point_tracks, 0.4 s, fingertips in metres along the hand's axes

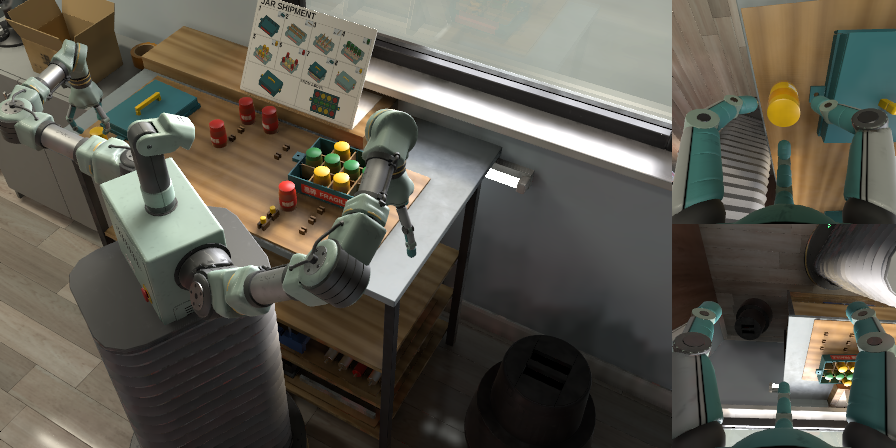R 103 3 1479, 2 70 72, -53 -60 60, 142, tips 0 -82 147, 71 41 147, -71 41 147. L -713 -292 2189, 2 70 72, 10 -71 69, 69, tips 0 43 146, 37 -21 146, -37 -21 146. Base. Camera 2340, -2 -70 -72
0: (388.2, 180.1, 1.392)
1: (410.2, 249.6, 1.430)
2: (364.0, 200.6, 1.527)
3 thumb: (0.000, -0.082, 0.147)
4 index: (0.071, 0.041, 0.147)
5 middle: (-0.071, 0.041, 0.147)
10: (83.2, 90.8, 2.103)
11: (98.9, 115.0, 2.220)
12: (89.0, 133.7, 2.158)
13 thumb: (0.000, 0.043, 0.146)
14 index: (0.037, -0.021, 0.146)
15 middle: (-0.037, -0.021, 0.146)
base: (0.000, 0.000, 0.000)

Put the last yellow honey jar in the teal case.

0: (388.4, 180.3, 1.392)
1: (410.4, 249.7, 1.430)
2: (364.2, 200.7, 1.527)
10: (83.2, 91.4, 2.104)
11: (98.8, 115.5, 2.221)
12: (88.9, 134.3, 2.159)
13 thumb: (0.000, 0.042, 0.146)
